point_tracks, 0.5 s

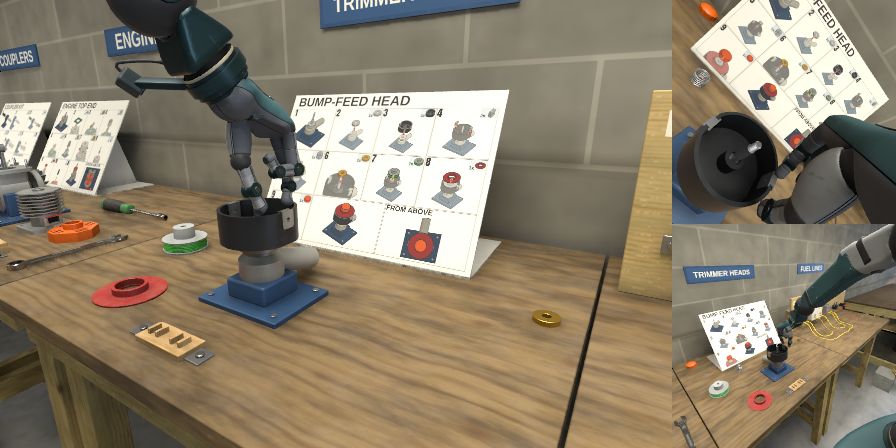R -74 -31 510, 14 97 21, 61 -25 75, 15, tips 15 25 124, 16 68 126, 6 43 74. Base. Camera 263, -2 -96 -29
0: (254.7, 92.2, 0.486)
1: (262.0, 199.6, 0.497)
2: (283.3, 193.6, 0.524)
3: (0.015, 0.025, 0.124)
4: (0.016, 0.068, 0.126)
5: (0.006, 0.043, 0.074)
base: (0.000, 0.000, 0.000)

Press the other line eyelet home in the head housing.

0: (256.1, 108.7, 0.491)
1: (263.3, 214.8, 0.502)
2: (284.3, 208.1, 0.528)
4: (0.015, 0.068, 0.126)
